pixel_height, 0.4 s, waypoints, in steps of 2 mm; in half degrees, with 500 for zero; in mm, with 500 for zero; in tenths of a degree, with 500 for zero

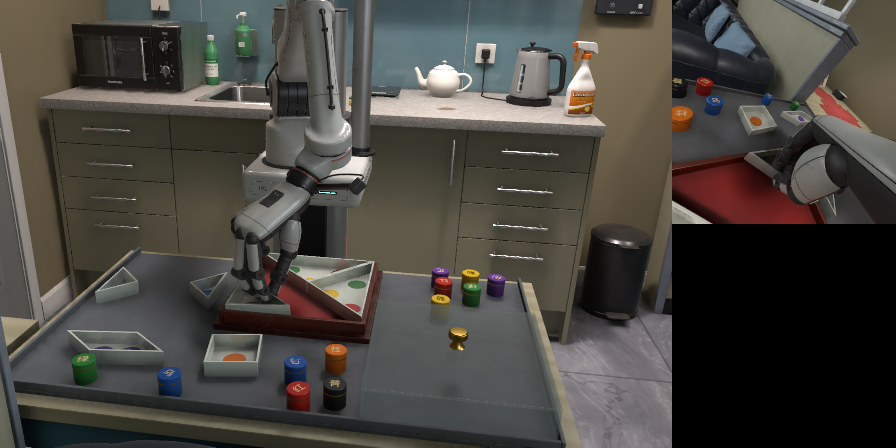R -114 523 1032, -4 100 -6, -80 -7 -59, 0, tips 22 57 176, 34 75 178, 9 75 178, -15 61 79, -31 60 72. Base. Camera 1363, 1 36 93, 100 -2 0

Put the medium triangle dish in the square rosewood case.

R267292416495500507500t503527489i496487494m498487493r500501500l501500500 B500500500
